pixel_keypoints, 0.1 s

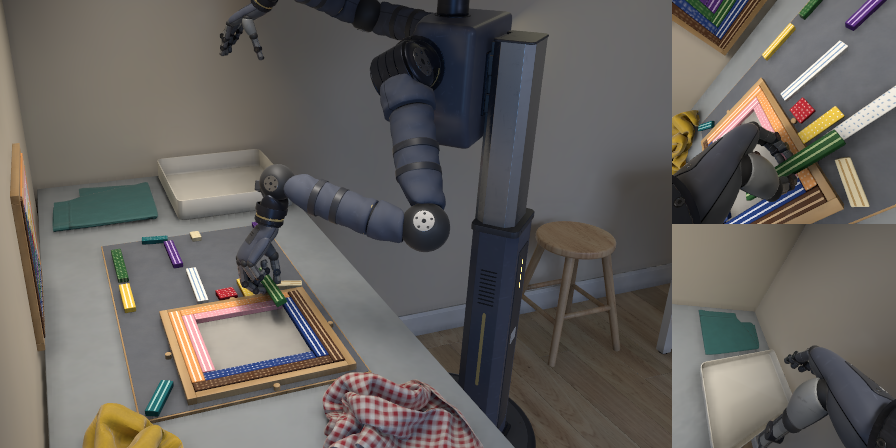R -248 -449 1936, -1 92 40, -88 -20 43, 96, tips 15 -12 123, 21 106 124, 4 106 125, -13 107 122, -28 104 102. L -144 124 1551, 35 84 41, 86 -46 20, 20, tips 15 -28 125, 24 -63 126, 7 -64 125, -9 -40 63, -21 -40 57. Base. Camera 804, 1 -91 -40

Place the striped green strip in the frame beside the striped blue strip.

R404175500 L415531470445598470434608472t501495499i499502500m500501499r500500501l500500500 B500500500
